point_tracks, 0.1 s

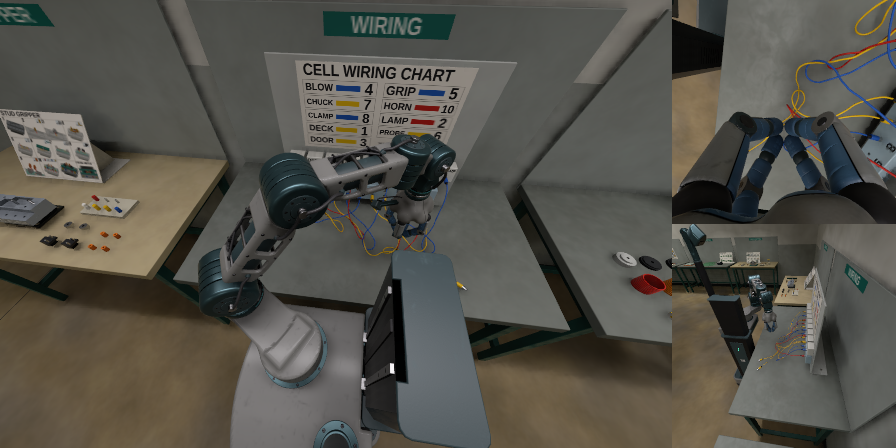R 196 18 666, 2 59 81, 57 -67 48, 10, tips 0 -15 158, 15 0 157, 0 14 157, -14 0 158. Base. Head -83 52. Camera 735, 0 -62 -78
0: (411.2, 202.3, 0.570)
1: (398.6, 232.6, 0.659)
2: (402.9, 225.8, 0.673)
3: (0.000, -0.015, 0.158)
4: (0.015, 0.000, 0.157)
5: (0.000, 0.014, 0.157)
6: (-0.014, 0.000, 0.158)
base: (0.000, 0.000, 0.000)
head: (-1.450, 0.902)

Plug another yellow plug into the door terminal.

0: (419.3, 210.4, 0.570)
1: (408.0, 240.8, 0.657)
2: (408.7, 232.7, 0.675)
6: (-0.015, 0.000, 0.158)
base: (0.000, 0.000, -0.001)
